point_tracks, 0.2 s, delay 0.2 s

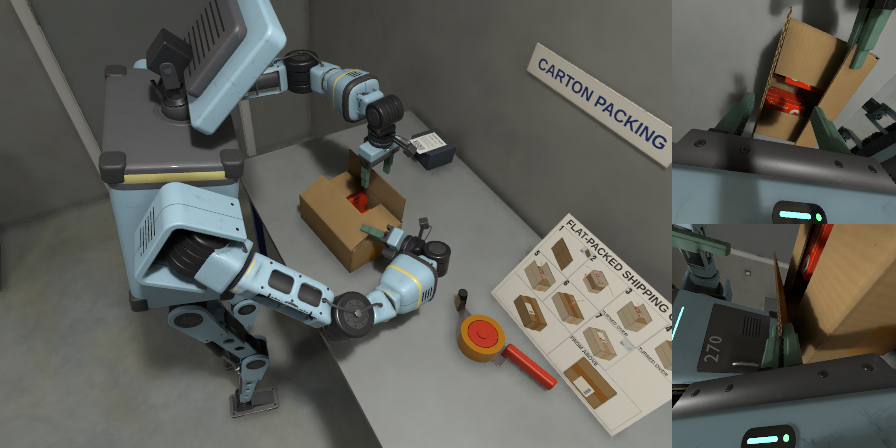R 82 15 1216, -80 -35 49, 36 38 86, 3. L 110 -133 1231, -3 65 76, -73 50 -46, 76. Base. Camera 1066, 2 -65 -76
0: (403.6, 244.9, 1.158)
1: (363.7, 226.9, 1.206)
2: (366.2, 229.9, 1.226)
10: (379.6, 140.3, 1.140)
11: (362.7, 182.8, 1.209)
12: (386.8, 167.2, 1.253)
base: (0.000, 0.000, 0.000)

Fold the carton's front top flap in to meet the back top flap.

0: (403.1, 245.5, 1.159)
1: (363.5, 227.6, 1.209)
2: (365.7, 230.3, 1.226)
10: (383.8, 149.6, 1.171)
11: (366.1, 189.4, 1.242)
12: (391.9, 175.8, 1.281)
